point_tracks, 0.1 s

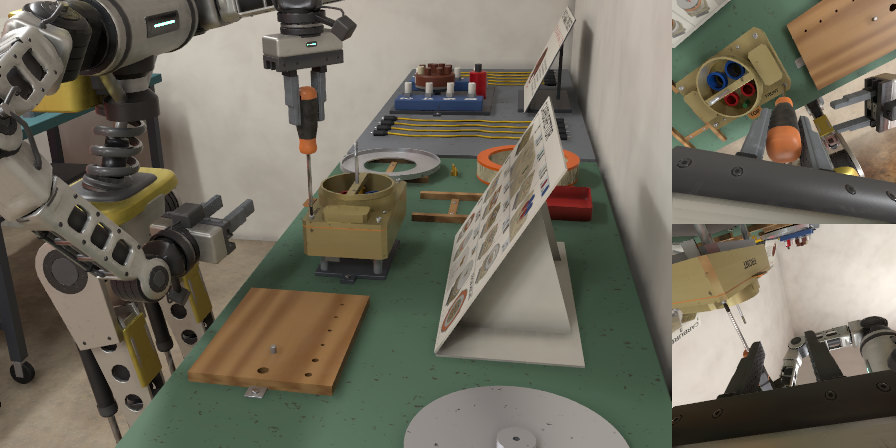R -159 -27 1144, 46 -47 75, -88 -13 46, 48. L -44 -165 1139, 4 93 36, -83 23 -50, 31. Base. Camera 529, -4 -93 -36
0: (181.3, 244.0, 1.054)
1: (248.5, 207.8, 1.128)
2: (211.8, 202.5, 1.160)
10: (301.4, 32.3, 1.096)
11: (291.1, 116.3, 1.126)
12: (319.9, 111.0, 1.152)
base: (0.000, 0.000, 0.000)

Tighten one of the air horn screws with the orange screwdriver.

0: (180.9, 243.7, 1.054)
1: (248.2, 207.5, 1.128)
2: (211.5, 202.2, 1.160)
10: (301.3, 29.0, 1.094)
11: (298.2, 112.7, 1.125)
12: (312.8, 108.3, 1.149)
